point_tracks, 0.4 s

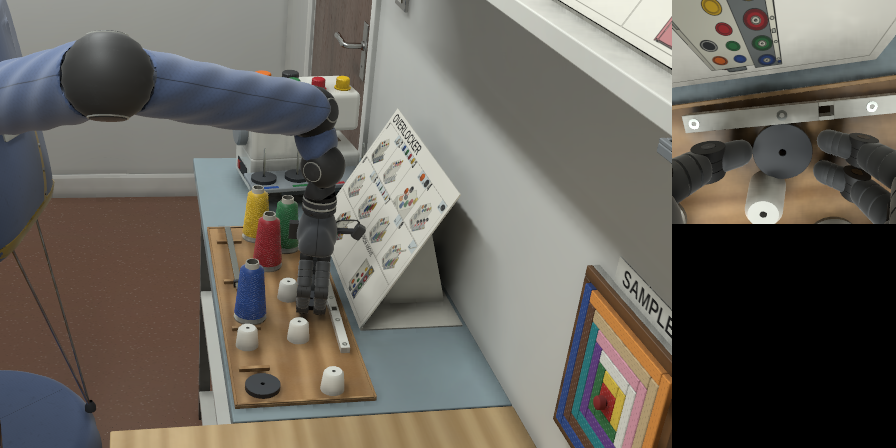R -45 135 1717, -9 89 44, 0 45 -90, 57, tips 0 -40 165, 15 39 167, -15 39 167. Base. Camera 905, 8 -89 -45
0: (315.4, 238.9, 1.664)
1: (310.8, 286.3, 1.752)
2: (309.7, 307.8, 1.683)
3: (0.000, -0.040, 0.165)
4: (0.015, 0.039, 0.167)
5: (-0.015, 0.039, 0.167)
base: (0.000, 0.000, 0.000)

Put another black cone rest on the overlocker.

0: (315.1, 242.1, 1.667)
1: (310.5, 290.4, 1.751)
2: (309.5, 309.5, 1.690)
3: (0.000, -0.035, 0.159)
4: (0.015, 0.034, 0.160)
5: (-0.015, 0.034, 0.160)
